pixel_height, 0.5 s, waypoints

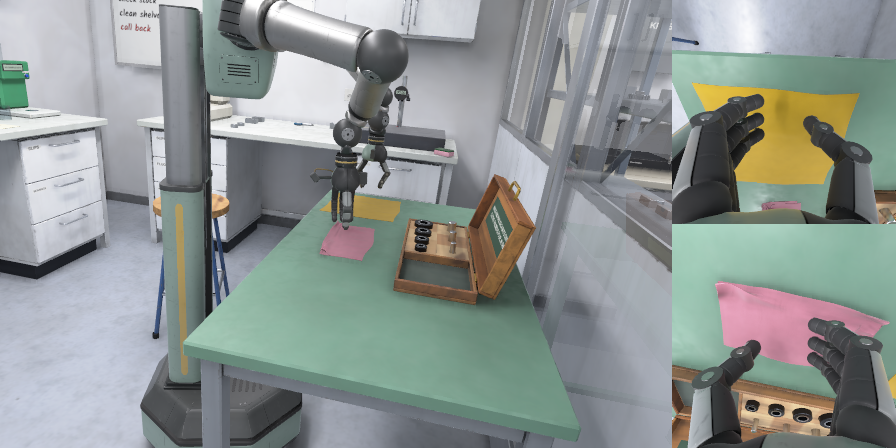R 55 396 1161, 5 100 -6, -9 7 99, 55, tips 0 -37 145, 23 36 147, 0 36 146, -23 36 147. L 166 401 1620, 0 100 -1, 97 0 -26, 46, tips 0 32 145, 23 -31 147, 0 -31 146, -23 -31 147. Base. Camera 465, 3 33 94, 100 -8 0

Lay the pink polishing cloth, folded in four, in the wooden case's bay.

R349217069508537505501t500500500i500500500m500500500r500500500 L371182064500500500501t500500500i500500500m500500500r500500500 B500500500
